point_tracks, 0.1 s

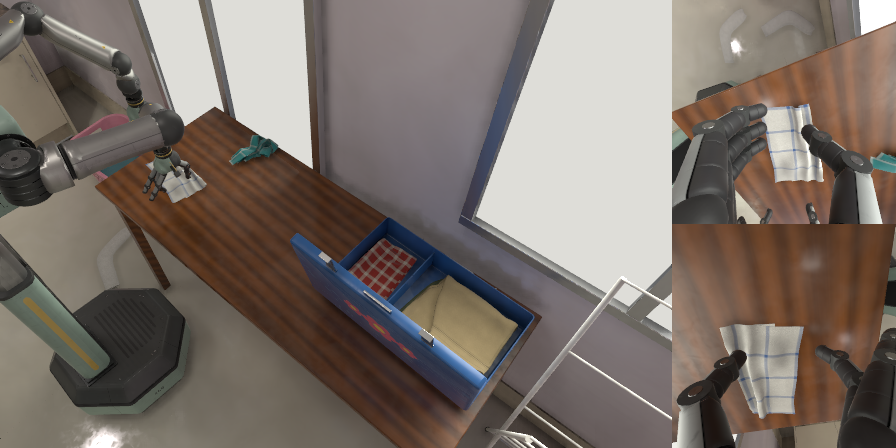R -583 -150 1814, 0 61 79, -74 53 -41, 80, tips 0 -54 145, 23 103 129, 0 44 147, -23 103 129. L -713 -346 1915, 1 60 80, 91 -34 25, 39, tips 0 30 145, 23 -28 147, 0 -28 147, -23 -28 147. Base. Camera 1452, 0 -60 -80
0: (164.9, 158.0, 1.719)
1: (185.8, 174.7, 1.835)
2: (161.5, 188.5, 1.794)
3: (0.000, -0.054, 0.145)
4: (0.023, 0.103, 0.129)
5: (0.000, 0.044, 0.147)
6: (-0.023, 0.103, 0.129)
10: (138.0, 107.7, 1.819)
11: (155.9, 130.0, 1.922)
12: (140.3, 134.6, 1.908)
13: (0.000, 0.030, 0.145)
14: (0.023, -0.028, 0.147)
15: (0.000, -0.028, 0.147)
16: (-0.023, -0.028, 0.147)
base: (0.000, 0.000, 0.000)

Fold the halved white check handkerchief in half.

0: (164.7, 160.0, 1.725)
1: (183.5, 177.8, 1.837)
2: (163.4, 189.0, 1.804)
3: (0.000, -0.045, 0.145)
5: (0.000, 0.032, 0.147)
6: (-0.023, 0.102, 0.129)
10: (138.0, 107.6, 1.819)
11: (155.9, 130.0, 1.923)
12: (140.3, 134.6, 1.908)
14: (0.023, -0.028, 0.146)
